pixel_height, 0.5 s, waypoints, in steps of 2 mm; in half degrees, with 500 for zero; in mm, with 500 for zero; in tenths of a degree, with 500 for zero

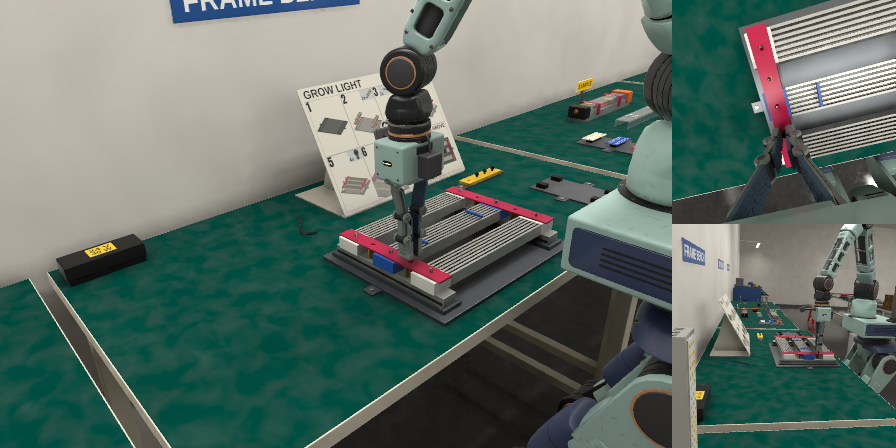R 101 412 777, 2 100 -1, 76 0 65, 8. Base. Camera 1302, -2 43 90, 100 5 0

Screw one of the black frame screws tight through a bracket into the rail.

R408251439500500501492 B500500500
